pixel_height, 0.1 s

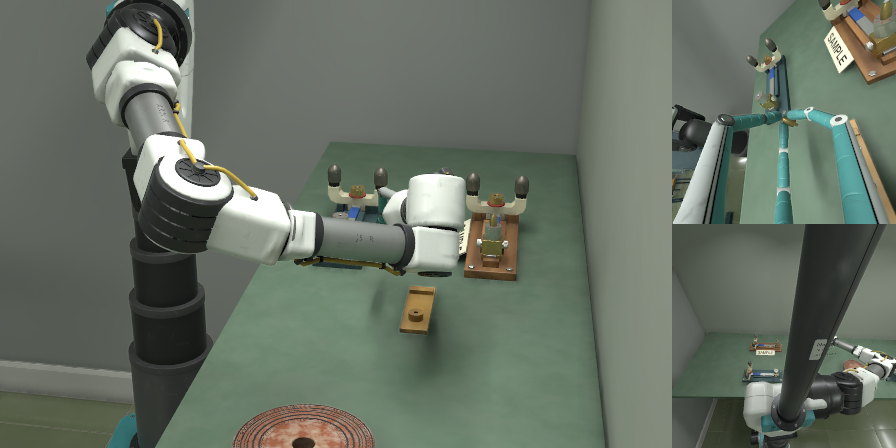R 79 686 1542, -20 52 83, 37 82 -43, 10, tips 0 -10 198, 11 6 199, -10 6 199. Base. Camera 795, 0 40 92, 100 1 0

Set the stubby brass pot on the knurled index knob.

R363210122519505518490t500504499i493496497m509497497 B500500500
